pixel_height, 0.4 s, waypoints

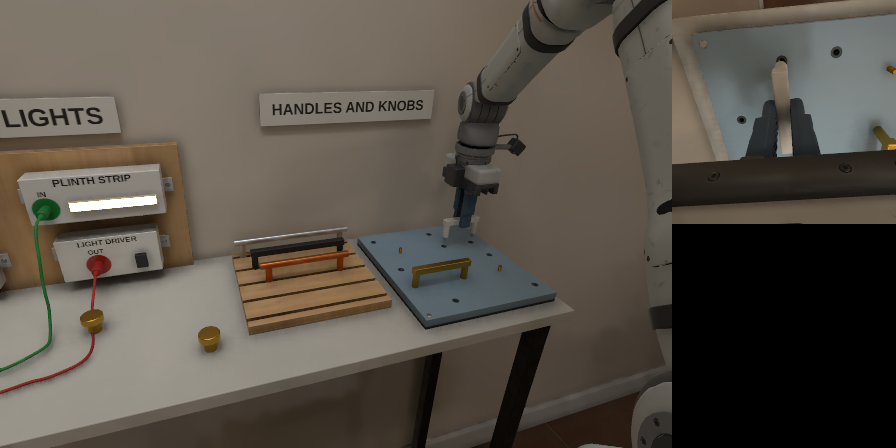R 259 338 738, 0 100 1, 33 1 -95, 11. Camera 412, 1 43 90, 100 -3 0

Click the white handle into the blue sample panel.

R460225060500500500489
